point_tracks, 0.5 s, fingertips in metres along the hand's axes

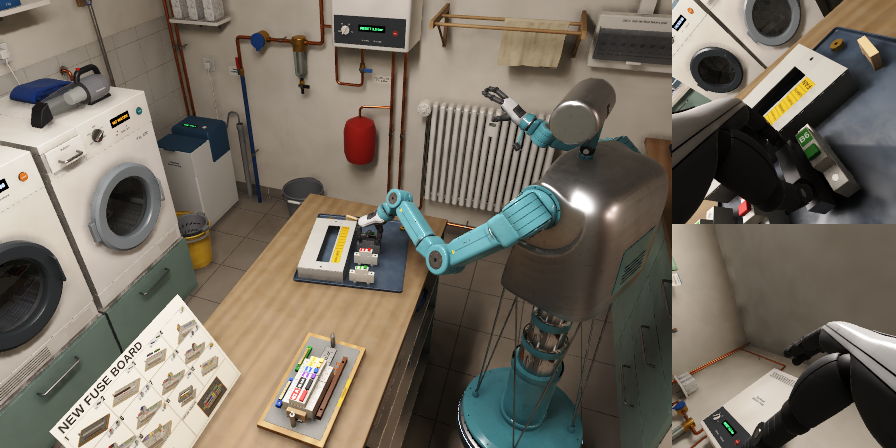R 562 -429 1807, -51 -29 81, -43 -73 -53, 96, tips 15 -12 123, 21 106 124, 4 106 125. L 118 58 1801, 3 81 58, 98 9 -17, 29, tips 16 -16 124, 15 -77 125, 6 -43 74. Base. Camera 2014, -3 -81 -58
0: (515.9, 108.5, 1.710)
1: (493.4, 118.5, 1.838)
2: (485.0, 91.3, 1.776)
3 thumb: (0.015, -0.012, 0.123)
4 index: (0.021, 0.106, 0.124)
5 middle: (0.004, 0.106, 0.125)
10: (368.0, 211.9, 1.731)
11: (374.3, 239.8, 1.797)
12: (360.9, 238.5, 1.805)
13 thumb: (0.016, -0.016, 0.124)
14 index: (0.015, -0.077, 0.125)
15 middle: (0.006, -0.043, 0.074)
base: (0.000, 0.000, 0.000)

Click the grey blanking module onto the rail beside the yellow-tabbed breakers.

10: (368.0, 211.9, 1.731)
11: (371.5, 239.5, 1.799)
12: (363.7, 238.7, 1.804)
13 thumb: (0.018, -0.057, 0.111)
14 index: (0.020, -0.038, 0.111)
15 middle: (0.006, -0.043, 0.072)
